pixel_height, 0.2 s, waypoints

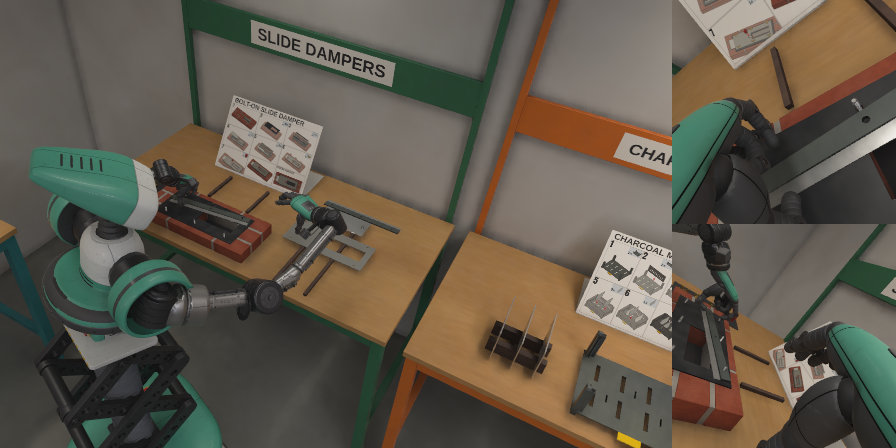R -64 1203 1405, -41 82 41, -57 -58 58, 96, tips 15 -12 123, 21 106 124, 4 106 125, -13 107 122, -28 104 102. L -442 1329 1611, 0 100 0, -35 0 -94, 28, tips 16 -17 107, 16 -77 108, 6 -44 74, -10 -40 66, -22 -39 60. Base. Camera 1397, 5 66 75, 100 -8 0

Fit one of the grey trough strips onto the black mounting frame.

R288215194500500500500t500500500i500500500r500500500l500500500 L188202054500500500501t500500500i500500500m500500500r500500500l500500500 B500500500
